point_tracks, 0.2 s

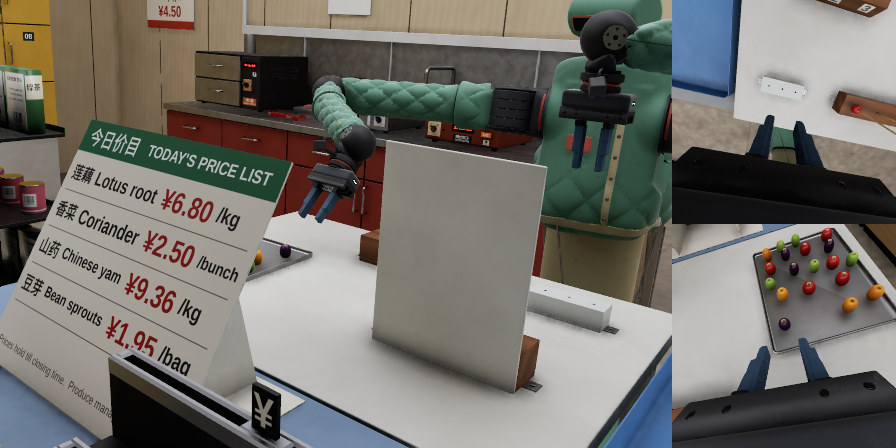R -54 -22 1452, -50 80 -31, -75 -23 62, 41. L 437 -106 1116, -5 96 28, -78 -21 59, 28. Base. Camera 476, 5 -96 -28
0: (337.8, 171.8, 1.489)
1: (321.0, 216.3, 1.433)
2: (301.3, 210.4, 1.470)
10: (598.8, 91.3, 1.082)
11: (573.5, 159.6, 1.130)
12: (601.4, 164.0, 1.101)
base: (0.000, 0.000, 0.000)

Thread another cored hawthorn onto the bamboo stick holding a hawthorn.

0: (315.7, 175.1, 1.469)
1: (296.8, 220.0, 1.413)
2: (277.9, 213.9, 1.451)
10: (598.9, 91.3, 1.082)
11: (573.5, 159.5, 1.130)
12: (601.4, 163.9, 1.102)
